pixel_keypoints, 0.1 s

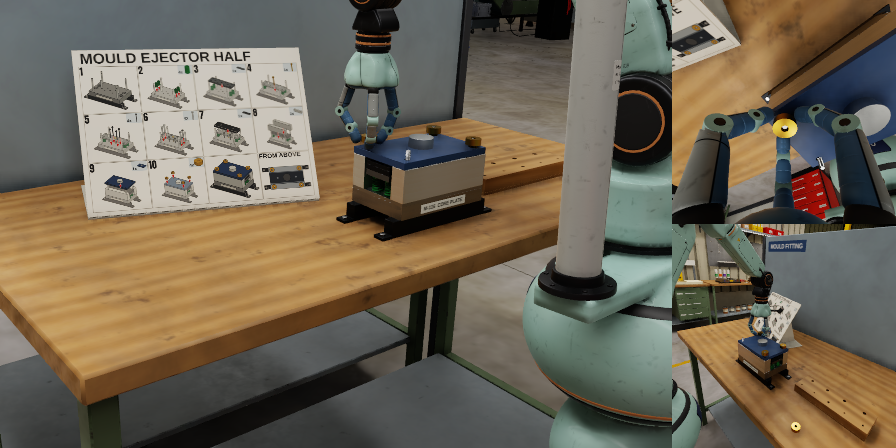R 57 -150 1364, -3 94 34, 89 18 -42, 30, tips 0 -22 145, 19 11 145, -22 12 145. Base. Camera 1380, 4 -94 -35

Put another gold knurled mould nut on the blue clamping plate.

R535267500517366501546373499t500494501i504503501m497503501
